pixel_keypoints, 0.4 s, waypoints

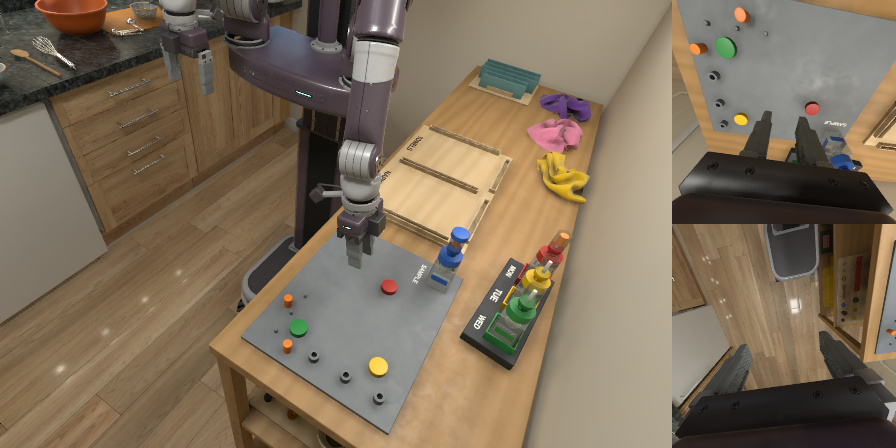R -337 -331 931, -10 71 70, 85 43 -31, 94. L 51 63 820, 4 77 63, 55 -55 63, 35. Base. Camera 1641, 10 -71 -69

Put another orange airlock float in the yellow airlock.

R347205500 L450528554464582542445601549 B500500500
